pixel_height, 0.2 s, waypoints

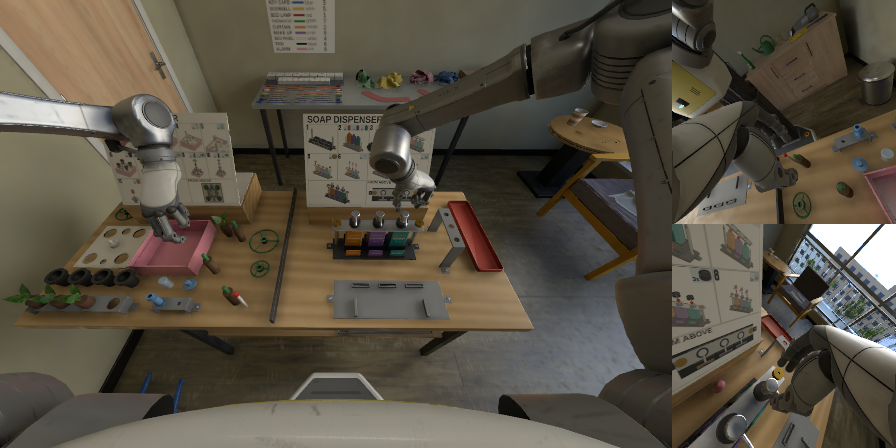R 209 466 461, 0 100 0, 95 0 31, 42, tips 14 21 134, 25 79 135, 7 80 135, -10 43 71. L -368 411 332, 0 100 0, -20 0 98, 41, tips 14 -22 134, 26 -79 136, 6 -79 135, -11 -43 71. Base. Head 0 50. Camera 683, 0 77 64, 100 0 0

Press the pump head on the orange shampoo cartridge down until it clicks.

R404211186500500499486t501506500i500492500m500491500r500500500 L179226272500501500501t500501500m500500500r500500500 B500500500 E500500
